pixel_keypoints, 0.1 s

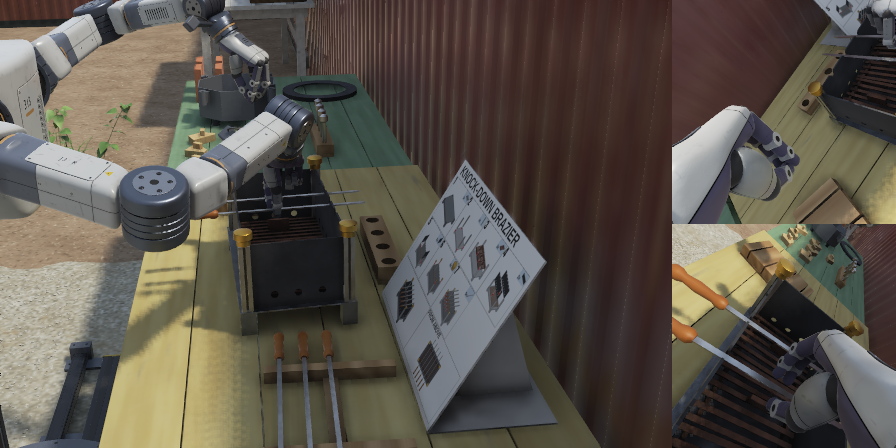R -114 -34 1533, 0 92 39, -17 -39 91, 22, tips 15 28 125, 24 65 125, 7 65 125, -10 42 61, -22 41 55. L -188 -281 1778, 2 92 39, -95 -10 29, 0, tips 13 -43 121, 23 -49 125, 5 -50 125, -10 -42 60, -21 -40 55. Base. Camera 732, -2 -92 -39

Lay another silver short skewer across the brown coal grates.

R437381500441478498438464501t500500500i500500500m500500501r500500503l501498503 Lt500501500i500501499m500501499l501500499 B500500500
